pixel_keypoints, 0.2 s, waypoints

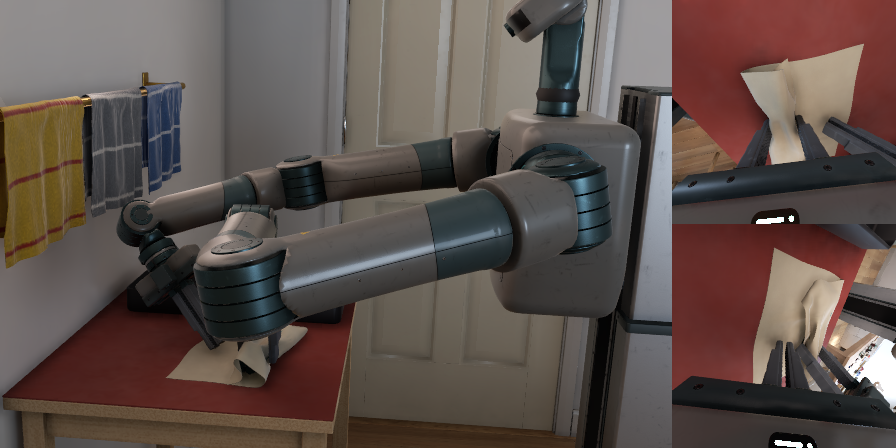R -216 206 1346, 57 80 -16, 77 -60 -23, 6. L -135 221 1309, -1 83 55, -98 -13 17, 44. Base. Camera 539, 3 -97 -23

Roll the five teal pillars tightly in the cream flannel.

R352583504374677501389664501 L419608500406685500439692501 B500500500
